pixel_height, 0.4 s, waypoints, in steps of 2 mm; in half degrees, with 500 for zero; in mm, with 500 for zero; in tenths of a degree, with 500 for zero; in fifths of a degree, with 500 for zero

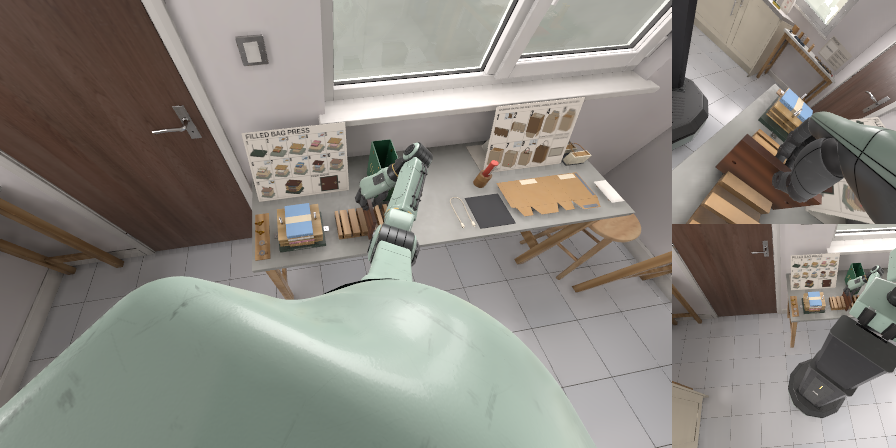R 131 792 549, -1 99 10, -99 1 -16, 8, tips 19 43 148, 30 70 150, 7 70 150, -13 51 68. Base. Head 34 60. Camera 1661, 0 86 50, 100 0 0

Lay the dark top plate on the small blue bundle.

R370201445506500501492t502524491i498487495m499487494r500500500 B500500500
